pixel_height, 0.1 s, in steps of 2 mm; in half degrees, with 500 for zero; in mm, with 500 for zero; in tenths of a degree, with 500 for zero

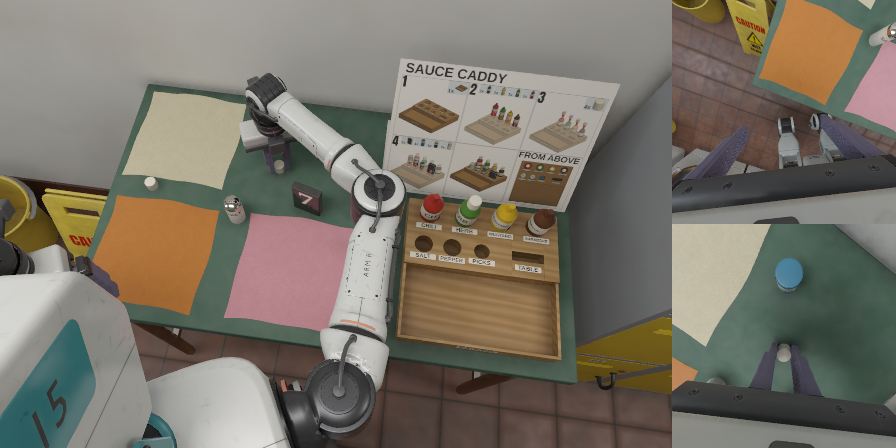R -119 1001 577, 0 100 0, 96 0 28, 24. L -428 807 201, 0 100 0, 93 0 37, 128. Base. Camera 1838, 1 92 40, 100 -1 0

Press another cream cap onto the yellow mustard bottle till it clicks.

R277160429500500500494 L069303516 B500500500
